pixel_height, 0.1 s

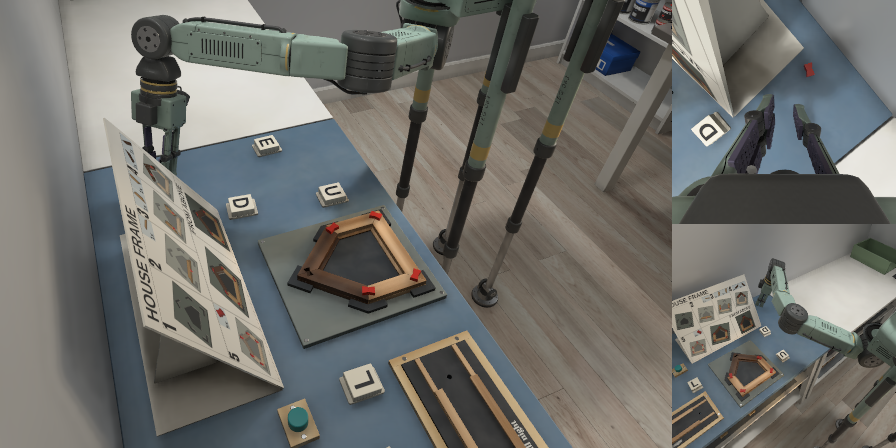R -319 658 775, -12 94 -31, -94 0 35, 24. Base. Camera 755, 3 72 70, 100 -4 0

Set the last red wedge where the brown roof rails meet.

R135176093497481501500 B500500500
